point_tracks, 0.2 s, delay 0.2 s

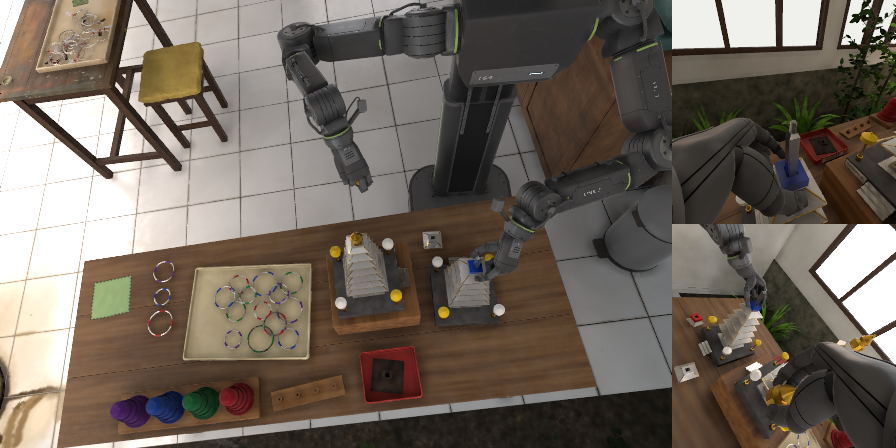R 57 -102 1036, 14 41 90, 44 79 -42, 18, tips 12 24 104, 20 53 105, 5 55 105, -9 36 47, -18 35 43. L 327 99 1037, -54 35 77, -3 -92 40, 28, tips 12 -12 105, 12 -67 105, 6 -37 58, -8 -34 51, -18 -34 45. Base. Camera 2073, -14 -41 -90
0: (354.3, 150.5, 0.927)
1: (355.8, 173.0, 1.043)
2: (363.2, 185.1, 1.028)
3: (0.012, 0.024, 0.104)
4: (0.020, 0.053, 0.105)
5: (0.005, 0.055, 0.105)
6: (-0.009, 0.036, 0.047)
7: (-0.018, 0.035, 0.043)
10: (520.0, 249.8, 0.945)
11: (474.3, 255.9, 1.046)
12: (477.5, 275.5, 1.027)
13: (0.012, -0.012, 0.105)
14: (0.012, -0.067, 0.105)
15: (0.006, -0.037, 0.058)
16: (-0.008, -0.034, 0.051)
17: (-0.018, -0.034, 0.045)
base: (0.000, 0.000, 0.000)

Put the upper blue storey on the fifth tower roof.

0: (354.4, 150.4, 0.927)
1: (357.2, 175.3, 1.040)
2: (361.8, 182.7, 1.031)
3: (0.013, 0.036, 0.101)
4: (0.019, 0.048, 0.103)
5: (0.005, 0.048, 0.103)
6: (-0.009, 0.036, 0.046)
7: (-0.018, 0.034, 0.043)
10: (529.3, 243.3, 0.928)
11: (481.8, 250.0, 1.030)
12: (485.4, 270.2, 1.010)
13: (0.013, -0.012, 0.105)
14: (0.012, -0.068, 0.105)
15: (0.006, -0.036, 0.062)
16: (-0.008, -0.034, 0.053)
17: (-0.018, -0.034, 0.049)
